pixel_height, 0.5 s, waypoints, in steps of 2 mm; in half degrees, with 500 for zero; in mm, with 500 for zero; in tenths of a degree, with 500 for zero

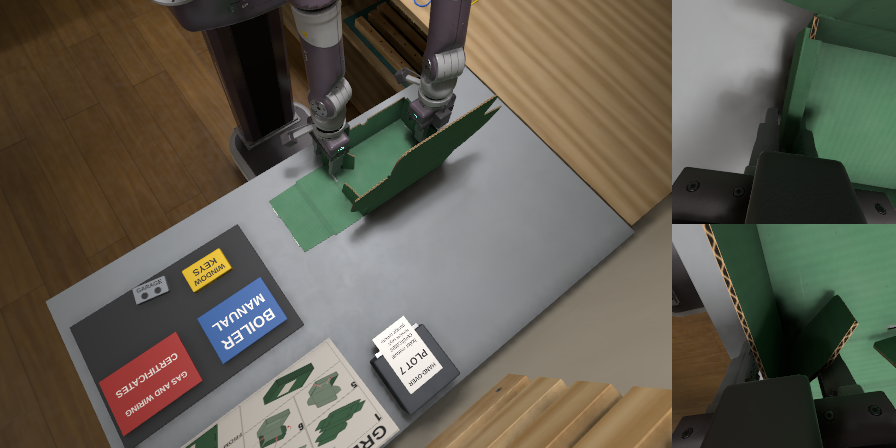R 0 763 442, -1 100 -1, 56 0 -83, 54. L 236 758 511, 8 100 -4, -82 4 -58, 14. Base. Camera 1607, 3 94 34, 100 -3 0

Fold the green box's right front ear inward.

R336148422501500499459 L422134422503500498494 B500500500
